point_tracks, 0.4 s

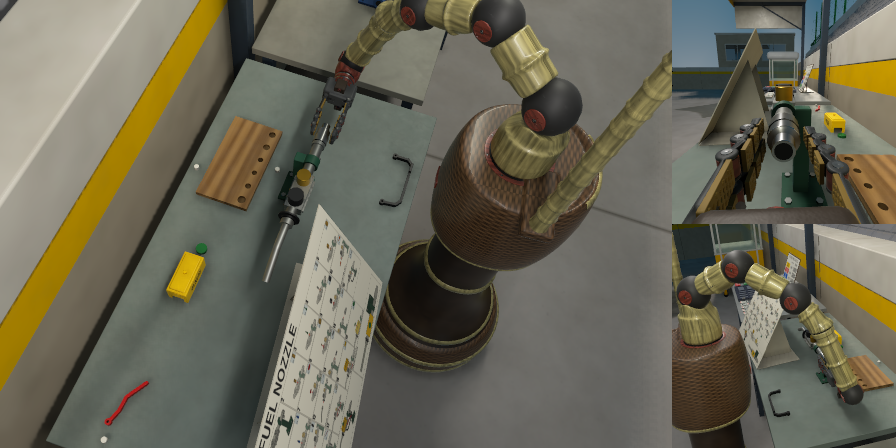R -34 -267 1694, -30 84 -45, -94 -33 2, 46. Base. Camera 1556, 9 -45 -89
0: (335.6, 99.2, 1.749)
1: (334.0, 134.0, 1.693)
2: (312.2, 126.5, 1.695)
base: (0.000, 0.000, 0.000)

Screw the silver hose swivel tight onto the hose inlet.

0: (335.5, 99.1, 1.750)
1: (330.2, 132.6, 1.695)
2: (315.9, 127.6, 1.695)
